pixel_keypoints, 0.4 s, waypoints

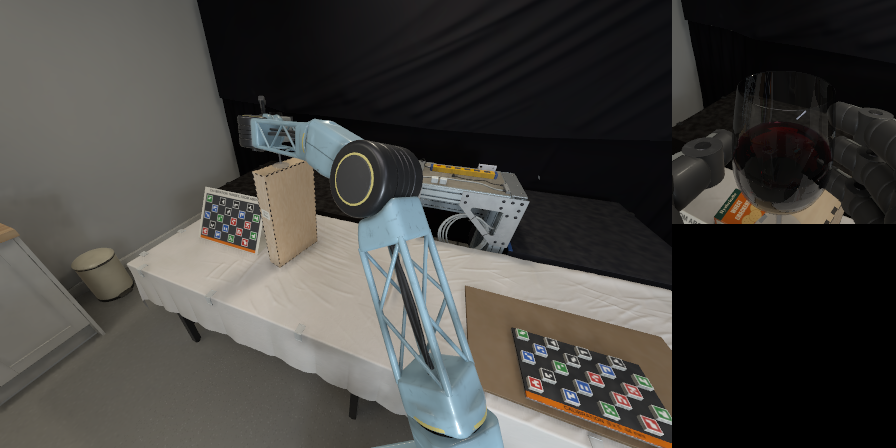R -236 -373 943, 0 -39 92, 100 0 0, 75, tips 0 -50 176, 30 42 178, 0 48 178, -30 43 178. Base. Head -8 33. Camera 1587, 0 -83 -55

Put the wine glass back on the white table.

R437346480434346482455346482t500513499i500493499m500494500r500492499 B500500500 E501500
